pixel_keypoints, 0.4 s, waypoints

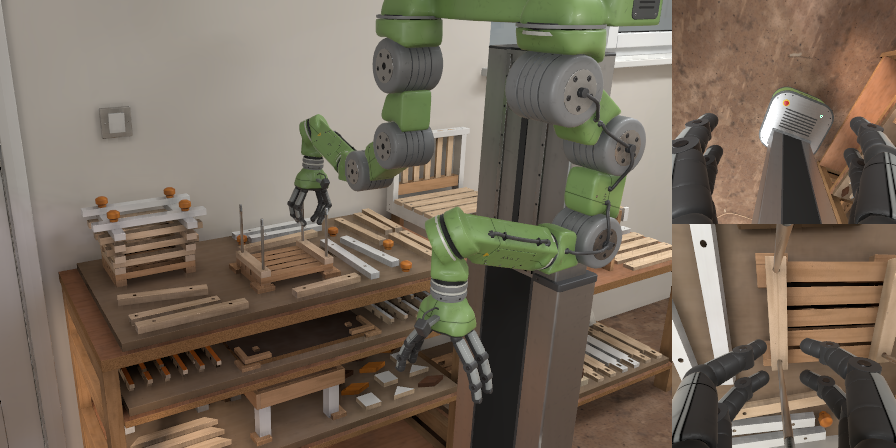R -78 -14 1923, -8 96 27, -86 7 -51, 32, tips 18 -24 146, 18 24 147, -18 24 146, -18 -24 147. L 182 257 1150, -1 95 33, -77 -21 60, 126, tips 18 74 147, 18 -74 147, -18 -74 147, -18 74 147. Base. Camera 770, 1 -95 -33

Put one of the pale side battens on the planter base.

R467392475471455475458456475t500500500i500499500m500500500r500500500 L609628500570702500644746500 B500500500
